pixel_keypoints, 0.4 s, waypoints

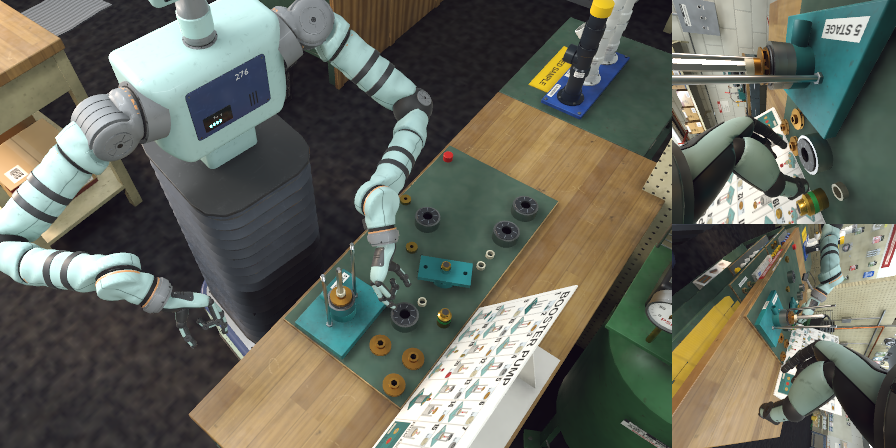R -241 210 1082, 29 89 34, 91 -37 21, 32, tips 12 8 104, 12 70 106, 5 37 62. L 134 147 1207, 61 70 37, 51 -71 48, 32, tips 12 -9 105, 13 -69 106, 6 -37 62. Base. Camera 1144, -5 -59 -80

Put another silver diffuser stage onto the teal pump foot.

R349582500358672500386654501t500500500i500500500m500501500 L532565495572605497560638494t501500500i500500500m500500500 B500499500
